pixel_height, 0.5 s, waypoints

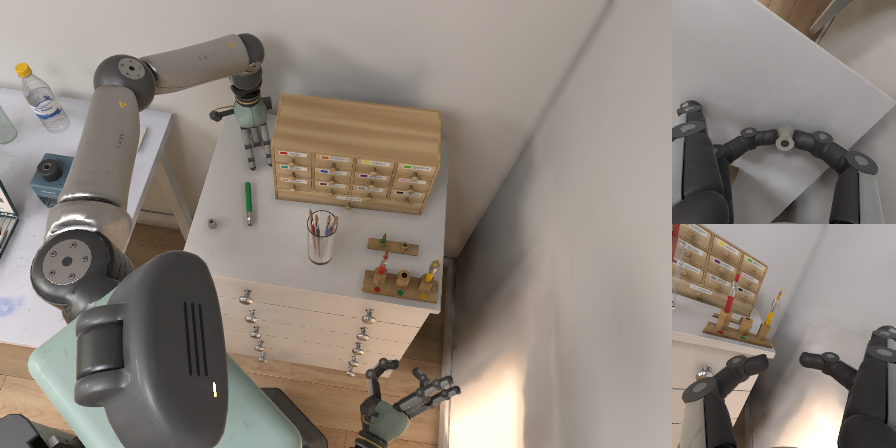R 193 1037 249, 45 -8 89, 75 -50 -43, 32, tips 0 -25 129, 23 99 132, 0 24 131, -23 101 131. L -156 1118 851, 0 100 0, -30 0 95, 12, tips 0 17 128, 23 -93 137, 0 -13 130, -23 -93 137. Base. Camera 1125, 5 88 47, 100 -5 0

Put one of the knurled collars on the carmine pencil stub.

R406364088499500500501t500500500i500505495m500501500r500502498 L251126055500500499488t500489494i500505504m500518489r500506504 B500500500
